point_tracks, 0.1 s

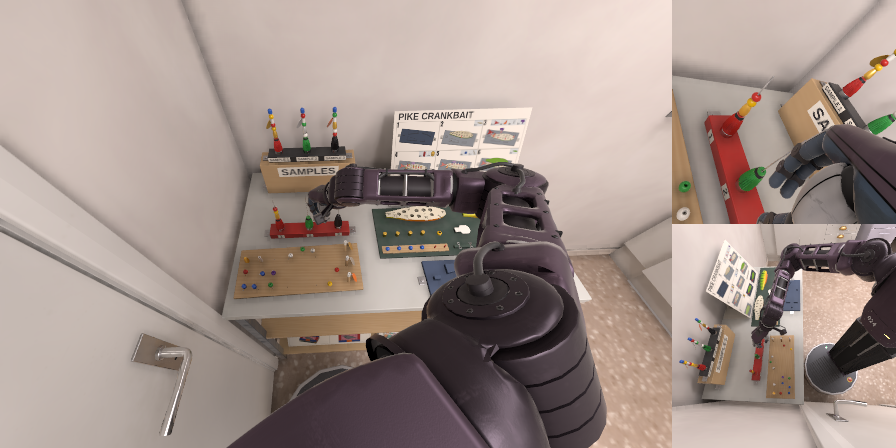R -40 -23 657, 0 58 81, -63 -63 46, 20, tips 13 23 105, 20 55 105, 6 56 106, -8 34 55, -18 33 49. Base. Head -34 54. Camera 669, 0 -59 -81
0: (317.1, 181.6, 0.560)
1: (324.2, 219.0, 0.648)
2: (315.2, 209.7, 0.666)
3: (0.013, 0.023, 0.105)
4: (0.020, 0.055, 0.105)
5: (0.006, 0.056, 0.106)
6: (-0.008, 0.034, 0.055)
7: (-0.018, 0.033, 0.049)
base: (0.000, 0.000, 0.000)
head: (-0.592, 0.942)

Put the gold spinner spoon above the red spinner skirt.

0: (336.7, 195.1, 0.574)
1: (340.1, 230.4, 0.661)
2: (332.6, 220.1, 0.681)
4: (0.020, 0.056, 0.106)
6: (-0.008, 0.034, 0.054)
